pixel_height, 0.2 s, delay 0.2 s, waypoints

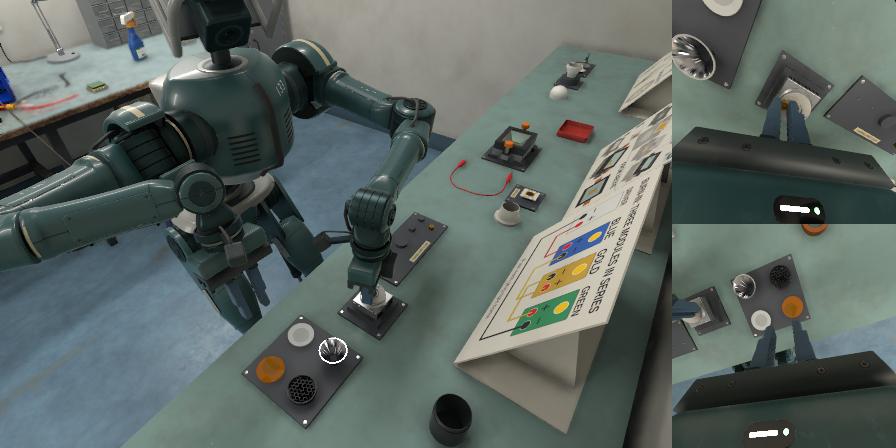R -149 513 394, 24 94 -24, -71 1 -70, 24. L 44 602 480, 0 100 0, 35 0 94, 10. Base. Camera 671, -2 66 75, 100 3 0

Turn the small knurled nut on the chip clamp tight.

R253303158 L368294068499513500490 B500500500
